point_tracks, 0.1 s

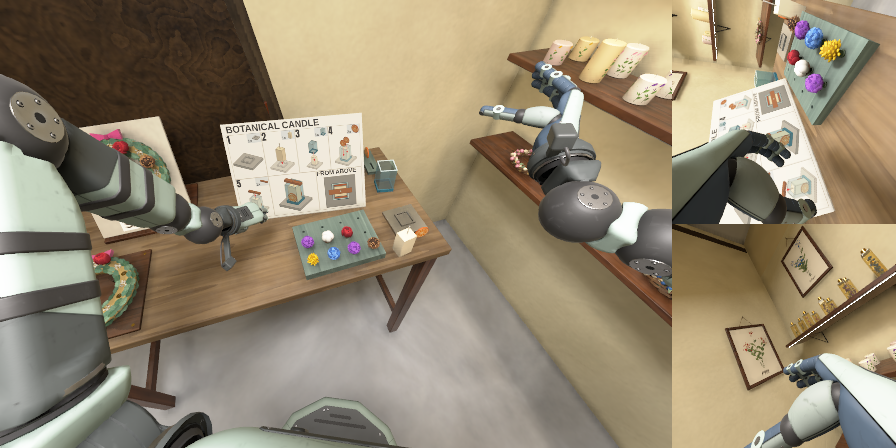R 262 -196 387, -50 -67 55, 80 -60 -1, 81, tips 13 -10 103, 18 89 104, 3 90 105, -11 90 102. L -226 2 691, -33 21 92, -77 50 -40, 50, tips 13 -8 104, 20 -71 105, 5 -71 105, -8 -34 55. Base. Camera 674, 0 -63 -77
0: (598.9, 129.0, 0.322)
1: (485.9, 110.5, 0.387)
2: (541.1, 69.2, 0.387)
3: (0.013, -0.010, 0.103)
4: (0.018, 0.089, 0.104)
5: (0.003, 0.090, 0.105)
6: (-0.011, 0.090, 0.102)
10: (250.6, 212.3, 0.580)
11: (236.5, 230.7, 0.677)
12: (260.7, 217.2, 0.704)
13: (0.013, -0.008, 0.104)
14: (0.020, -0.071, 0.105)
15: (0.005, -0.071, 0.105)
16: (-0.008, -0.034, 0.055)
base: (0.000, 0.000, 0.000)

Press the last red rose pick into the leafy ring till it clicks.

0: (599.0, 129.0, 0.322)
1: (486.0, 110.5, 0.387)
2: (541.2, 69.1, 0.386)
10: (276.9, 210.8, 0.585)
11: (259.7, 227.7, 0.683)
12: (283.4, 215.4, 0.709)
13: (0.013, -0.009, 0.105)
